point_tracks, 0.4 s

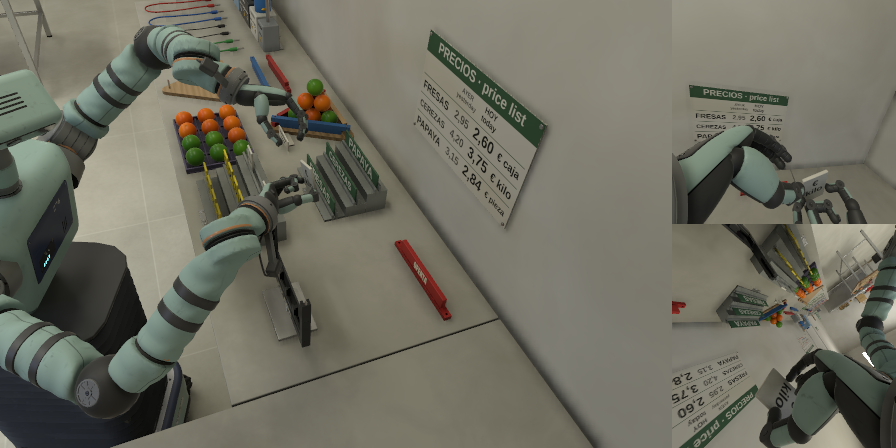R -42 -68 847, 88 -35 32, -46 -45 77, 25, tips 13 14 90, 13 65 91, 6 38 54. L -80 -150 836, 39 91 -10, -88 35 -32, 28, tips 12 -19 104, 17 -59 105, 3 -60 105. Base. Camera 922, 5 -71 -70
0: (246.0, 207.3, 0.808)
1: (316.4, 188.6, 0.830)
2: (305.5, 178.7, 0.864)
3: (0.013, 0.014, 0.090)
4: (0.013, 0.065, 0.091)
5: (0.006, 0.038, 0.054)
10: (261.6, 73.0, 0.848)
11: (275.2, 139.1, 0.828)
12: (300.8, 131.1, 0.844)
13: (0.012, -0.019, 0.104)
14: (0.017, -0.059, 0.105)
15: (0.003, -0.060, 0.105)
base: (0.000, 0.000, 0.000)

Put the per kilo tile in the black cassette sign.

0: (246.0, 207.1, 0.807)
1: (314.6, 186.9, 0.835)
2: (307.3, 180.3, 0.858)
3: (0.013, 0.018, 0.089)
4: (0.013, 0.061, 0.090)
5: (0.005, 0.037, 0.055)
10: (262.8, 80.4, 0.850)
11: (281.2, 145.0, 0.832)
12: (301.8, 137.3, 0.843)
13: (0.012, -0.024, 0.104)
14: (0.017, -0.056, 0.105)
15: (0.003, -0.055, 0.105)
